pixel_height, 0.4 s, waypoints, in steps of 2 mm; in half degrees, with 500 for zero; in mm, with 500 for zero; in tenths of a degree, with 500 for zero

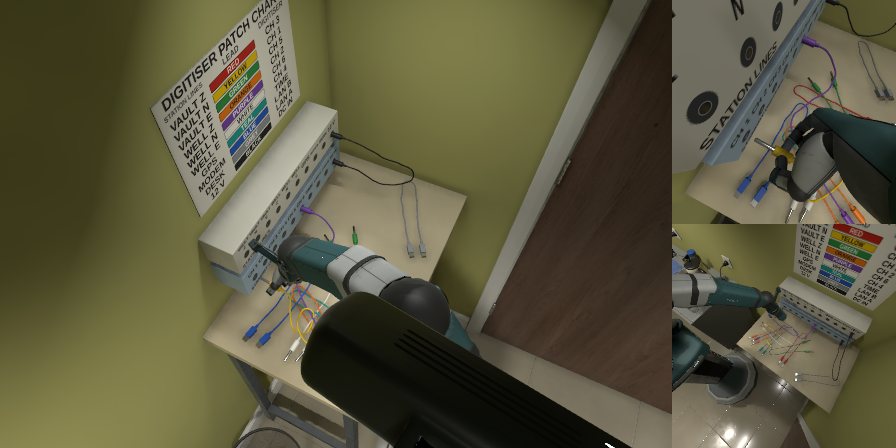R -186 1030 531, -55 79 -27, 42 54 73, 1, tips 18 35 106, 18 57 108, 7 44 63. Base. Camera 2004, -3 82 57, 100 4 0

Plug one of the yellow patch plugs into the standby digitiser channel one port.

R271287486498493495499t502516491i503485491m500500500 B500500500
